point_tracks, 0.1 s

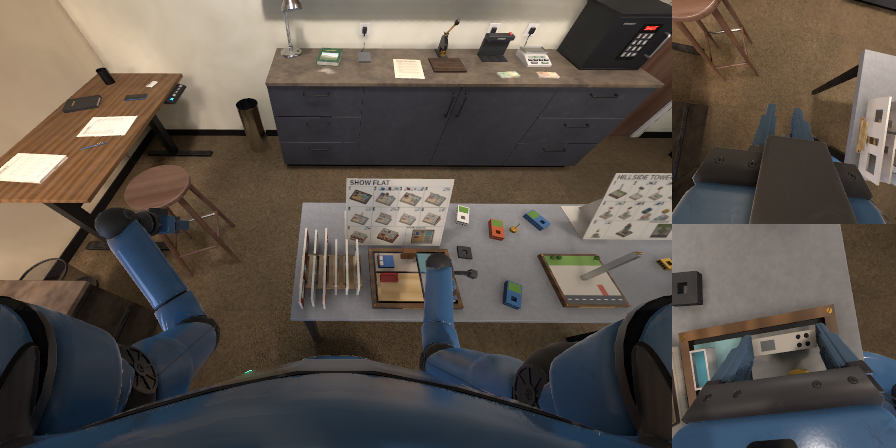R 436 236 933, 49 48 72, -1 83 -55, 84. L -501 4 781, 0 2 100, 100 1 0, 24. Base. Head 0 56. Camera 951, 0 -56 -83
0: (443.3, 274.2, 0.846)
1: (445.5, 271.8, 0.962)
2: (452.2, 298.3, 0.904)
10: (150.8, 223.5, 0.661)
11: (186.0, 224.3, 0.781)
12: (172.3, 224.2, 0.781)
base: (0.000, 0.000, 0.000)
head: (-0.001, 0.977)

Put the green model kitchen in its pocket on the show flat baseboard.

0: (443.4, 274.3, 0.847)
1: (445.3, 271.1, 0.964)
2: (452.4, 299.1, 0.904)
10: (150.9, 223.4, 0.661)
11: (186.1, 224.2, 0.781)
12: (172.4, 224.1, 0.781)
